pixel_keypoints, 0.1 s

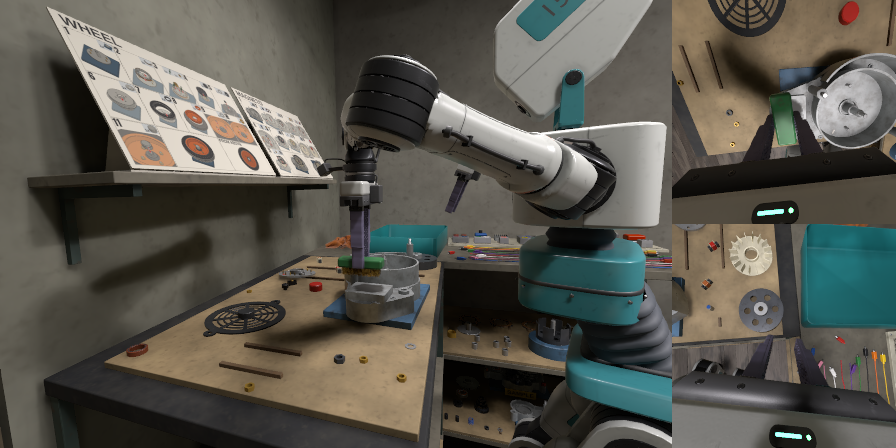R 417 -55 1147, -28 91 31, 54 -12 83, 40. L 53 77 673, 2 99 11, 34 -11 93, 35. Base. Camera 1153, -3 -99 -11

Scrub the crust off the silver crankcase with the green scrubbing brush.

R626429500 L530472511532553487529557537 B500500500
